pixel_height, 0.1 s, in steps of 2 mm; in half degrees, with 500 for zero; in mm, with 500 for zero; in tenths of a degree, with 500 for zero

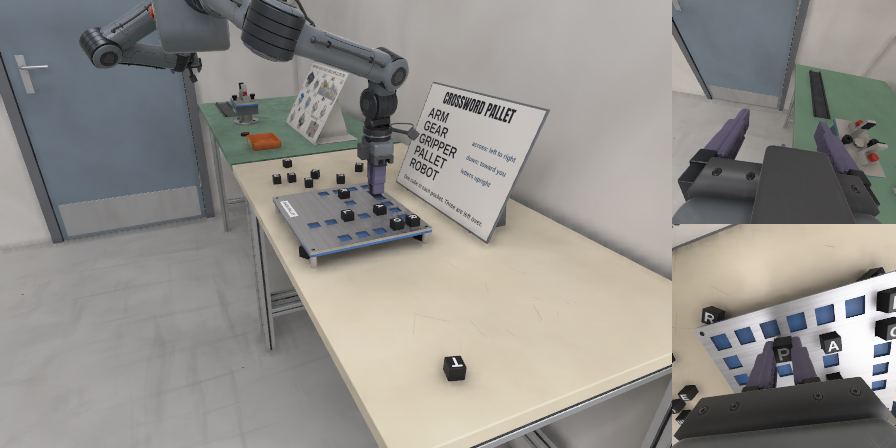R 94 401 1014, 0 100 1, 28 1 -96, 24. L -641 216 1926, -33 42 84, 93 1 36, 94. Base. Camera 1324, -1 45 89, 100 2 0

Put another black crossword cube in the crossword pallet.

R386193454499491500491 L185068554 B500500500
